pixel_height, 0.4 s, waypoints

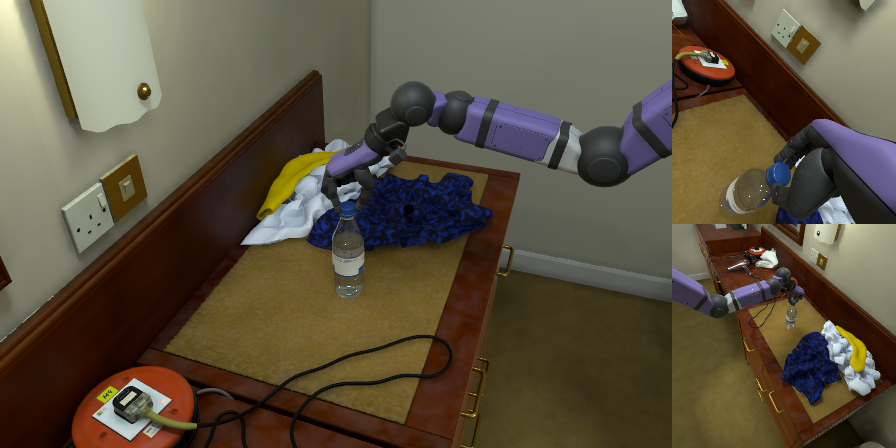R 4 607 924, 0 100 -1, -99 0 15, 22, tips 11 27 121, 24 63 123, 6 66 122, -8 28 67, -16 30 58. Base. Camera 823, -2 57 82, 100 3 0

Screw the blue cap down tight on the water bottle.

R347205215500504500485t509529488i497485496m500485494r500500497l500500501 B500500500
